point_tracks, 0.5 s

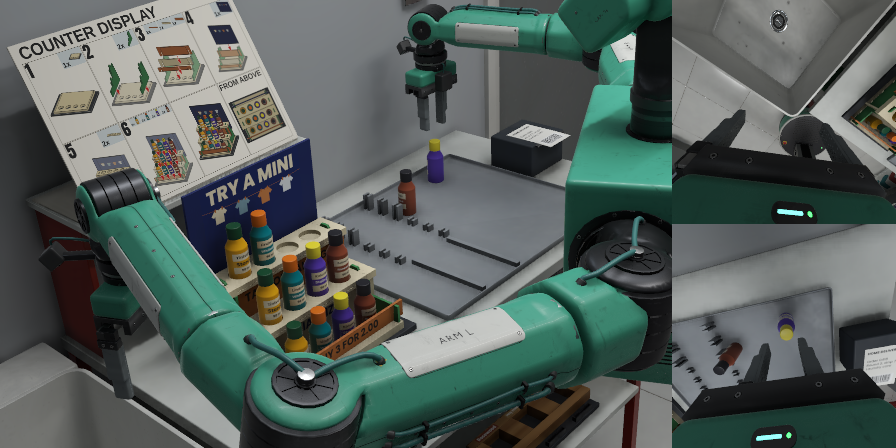R 206 -219 2090, 8 89 46, 72 -37 58, 41. L -228 163 1194, 8 88 46, 32 -46 83, 110. Base. Camera 939, -8 -88 -46
0: (429.8, 65.6, 2.035)
1: (422.3, 124.3, 2.072)
2: (441.4, 115.6, 2.108)
10: (129.5, 272.4, 1.138)
11: (171.6, 328.1, 1.247)
12: (120.3, 389.9, 1.140)
base: (0.000, 0.000, 0.000)

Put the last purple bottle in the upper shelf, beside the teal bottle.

0: (430.5, 75.4, 2.051)
1: (423.0, 133.4, 2.088)
2: (442.0, 124.5, 2.124)
10: (129.4, 272.5, 1.138)
11: (171.6, 328.2, 1.247)
12: (120.3, 390.1, 1.139)
